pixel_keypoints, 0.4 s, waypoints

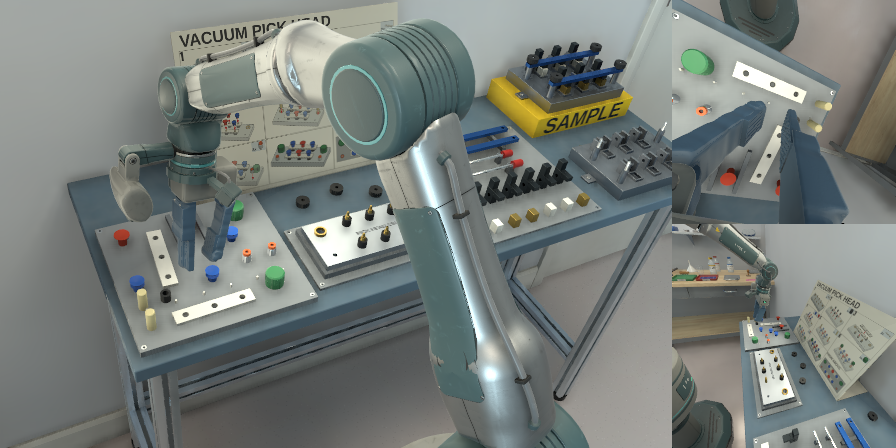R -214 51 1022, -12 89 44, -80 18 -57, 24. Camera 824, 11 -73 -67

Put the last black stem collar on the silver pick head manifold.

R320467503339578493310589493
